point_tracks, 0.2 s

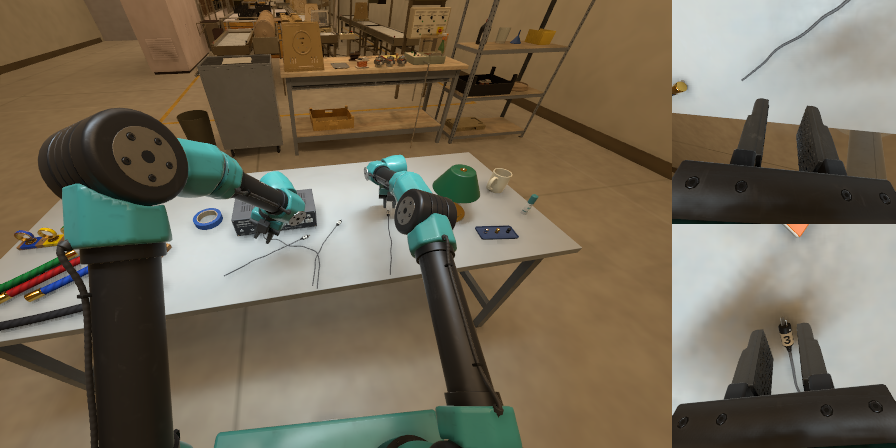R 228 -89 1069, 7 64 77, 99 4 -12, 26. L -230 35 796, -37 67 64, 90 42 8, 30. Camera 1506, 0 -72 -69
0: (391.1, 180.7, 0.977)
1: (382.8, 202.1, 1.072)
2: (393.7, 202.4, 1.066)
10: (270.8, 207.4, 0.719)
11: (270.2, 237.3, 0.798)
12: (255.9, 230.7, 0.794)

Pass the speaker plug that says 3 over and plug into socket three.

0: (390.4, 185.0, 0.999)
1: (382.2, 205.5, 1.094)
2: (392.9, 205.9, 1.088)
10: (270.8, 207.4, 0.719)
11: (270.2, 237.3, 0.798)
12: (255.9, 230.8, 0.794)
